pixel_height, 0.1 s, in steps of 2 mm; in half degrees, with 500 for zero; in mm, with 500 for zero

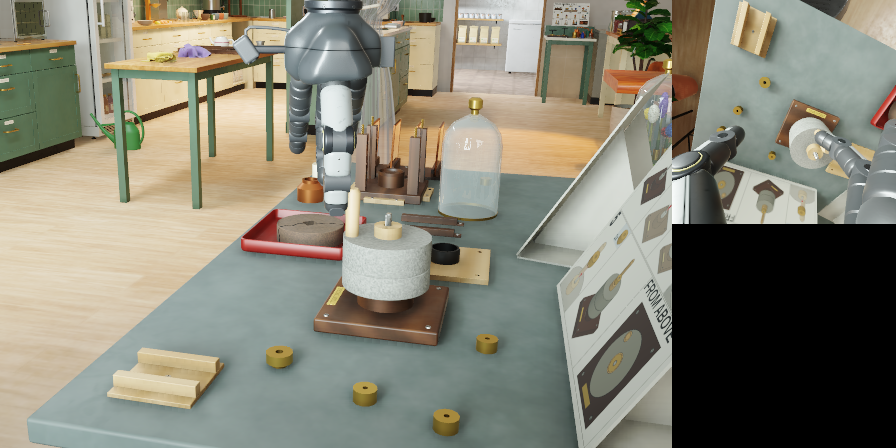R -2 192 791, 0 100 0, -10 0 100, 95, tips 0 -65 176, 30 125 157, 0 53 178, -30 125 157. Camera 1190, 1 30 96, 100 -2 0

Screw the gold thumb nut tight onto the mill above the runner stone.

R305194493500493500481t500509500i500500500m500488500r500501500
